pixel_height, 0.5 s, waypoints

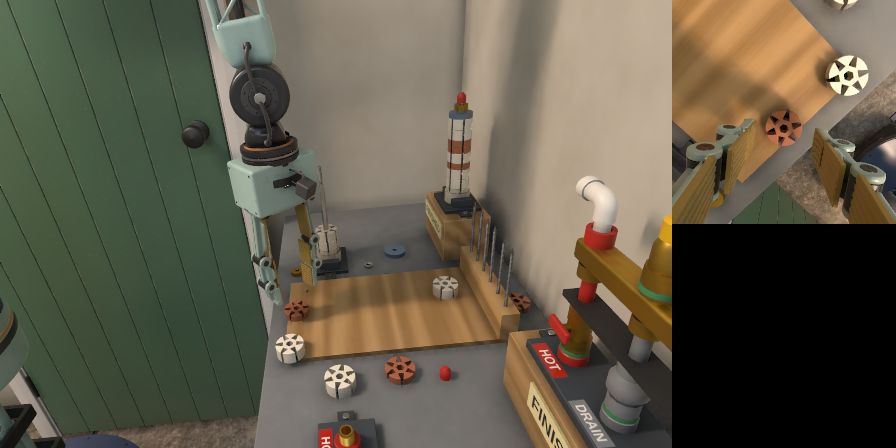R -120 448 647, 0 100 0, -77 0 -64, 64. Base. Camera 534, -4 46 89, 100 9 0

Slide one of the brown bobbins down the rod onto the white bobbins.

R295302035500500500500 B500500500
